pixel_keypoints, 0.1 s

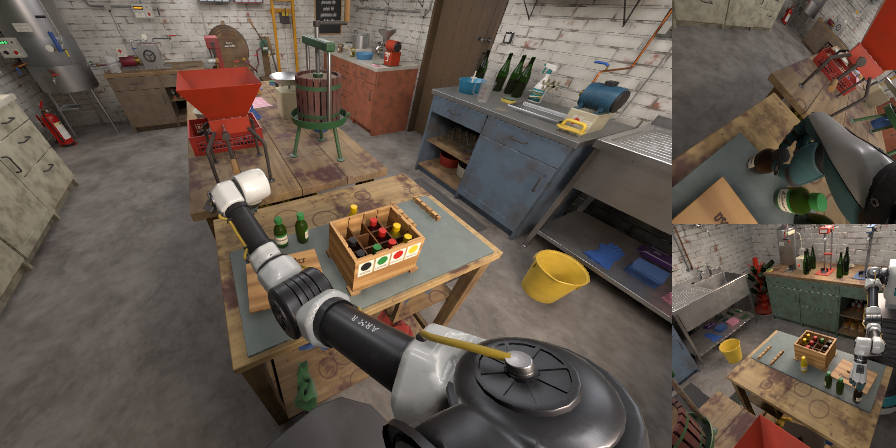R -281 5 775, -2 74 67, -63 -53 57, 8, tips 15 30 124, 16 63 126, 7 44 67, -9 41 59, -21 40 54. Base. Head -35 40. Camera 663, 2 -74 -67

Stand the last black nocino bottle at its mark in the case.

R399437462410489471407484464t502518494i502483494m500500497r499501498l500500498 B500500500
